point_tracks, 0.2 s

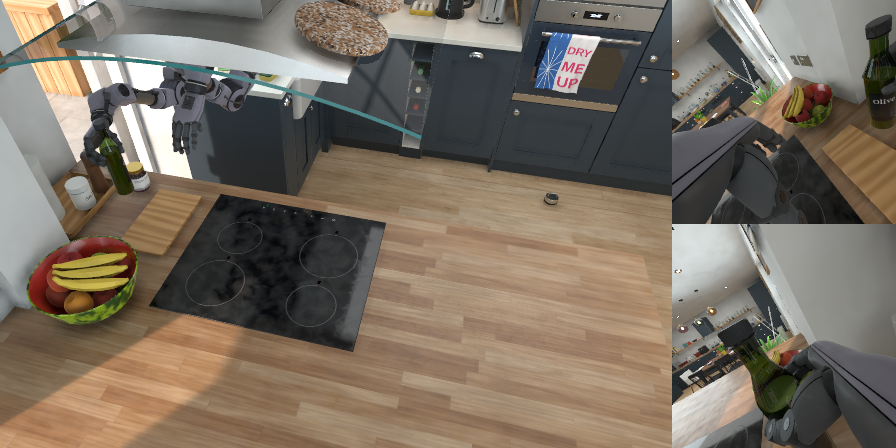R -700 -217 1516, 69 71 -13, -65 53 -55, 47, tips 15 15 124, 23 76 125, 5 78 125, -14 78 121, -33 70 110. L -443 -259 1471, 0 71 70, 35 -66 67, 96, tips 15 12 123, 26 -105 124, 5 -106 125, -16 -106 122, -40 -102 103. Base. Camera 1192, 0 -71 -70
0: (86.3, 127.0, 1.531)
1: (119.8, 148.7, 1.534)
2: (100.6, 158.4, 1.498)
3: (0.015, 0.015, 0.124)
4: (0.023, 0.076, 0.125)
5: (0.005, 0.078, 0.125)
6: (-0.014, 0.078, 0.121)
7: (-0.033, 0.070, 0.110)
10: (179.6, 102.2, 1.387)
11: (198.8, 127.3, 1.510)
12: (177.7, 148.0, 1.432)
13: (0.015, 0.012, 0.123)
14: (0.026, -0.105, 0.124)
15: (0.005, -0.106, 0.125)
16: (-0.016, -0.106, 0.122)
17: (-0.040, -0.102, 0.103)
base: (0.000, 0.000, 0.000)

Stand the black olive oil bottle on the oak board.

0: (94.8, 143.5, 1.527)
1: (129.4, 163.8, 1.535)
2: (116.0, 172.3, 1.504)
3: (0.019, 0.046, 0.116)
4: (0.022, 0.058, 0.122)
5: (0.005, 0.066, 0.122)
6: (-0.013, 0.073, 0.121)
10: (179.6, 102.1, 1.387)
11: (198.7, 127.3, 1.509)
12: (177.6, 148.0, 1.432)
